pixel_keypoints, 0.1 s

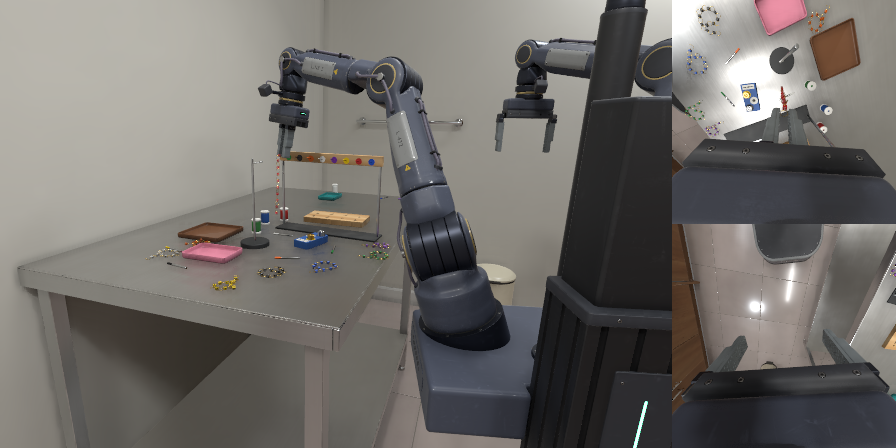R 487 -200 1032, -2 97 25, -100 -4 8, 110. L -139 -189 1045, -17 96 23, -67 -28 68, 11. Base. Camera 324, 2 -97 -25

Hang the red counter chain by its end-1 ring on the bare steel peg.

R690313500 L460324493444390488450394498 B500500500
